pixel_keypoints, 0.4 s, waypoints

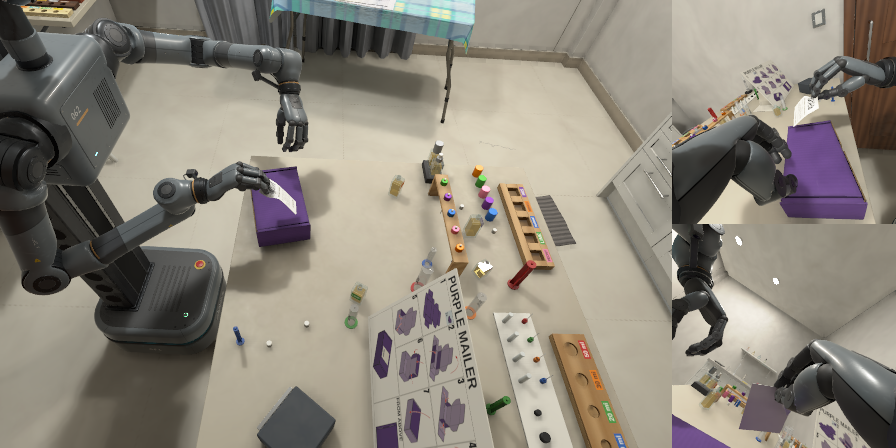R -187 -102 989, 82 20 53, 54 -57 -62, 0, tips 17 43 123, 24 54 124, 6 55 124, -13 53 120. L -152 -236 1123, -31 78 54, -57 -61 55, 25, tips 17 -28 123, 25 -68 125, 6 -72 124, -15 -70 121. Base. Camera 941, 6 -60 -80

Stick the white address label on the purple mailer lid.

R391421560432441558436434559t502509496i499493497m500497498r500500500 L450321460444370481446382483t500498501i500505499m500503500r500505500 B500500500
